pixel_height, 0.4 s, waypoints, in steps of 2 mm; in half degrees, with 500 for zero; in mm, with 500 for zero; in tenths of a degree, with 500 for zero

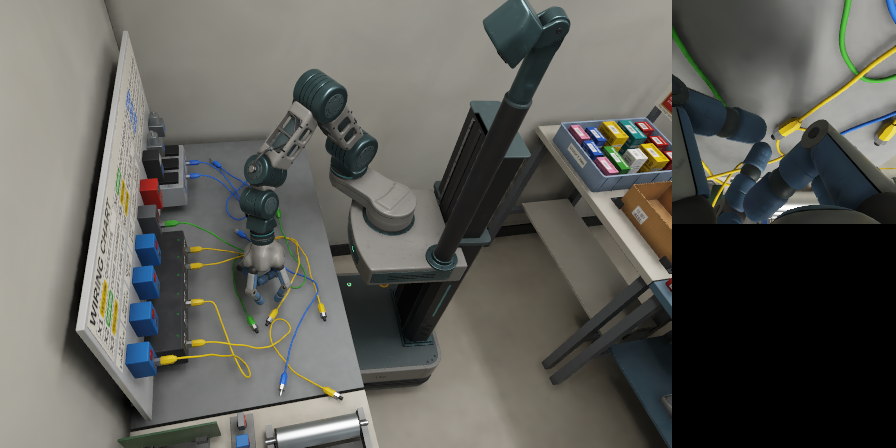R -79 1046 612, 10 91 -40, 84 -28 -45, 43, tips 0 -31 128, -24 0 98, 0 31 158, -31 0 158. Base. Camera 1916, 7 77 63, 100 -10 0

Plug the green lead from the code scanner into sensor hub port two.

R242298442498460499501t500500500i500500500m500500500r500500500 B500500500
